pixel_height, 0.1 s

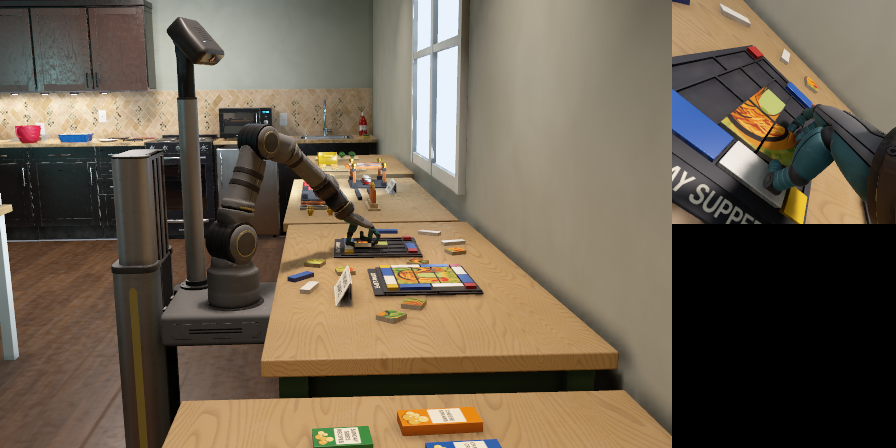R 74 457 1999, 0 100 9, 100 0 -2, 28, tips 12 12 91, 13 68 91, 5 37 53. Base. Camera 476, 0 19 98, 100 1 0

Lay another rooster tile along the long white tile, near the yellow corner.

R362246019500500500499t500499500i500500500m500500500 B500500500
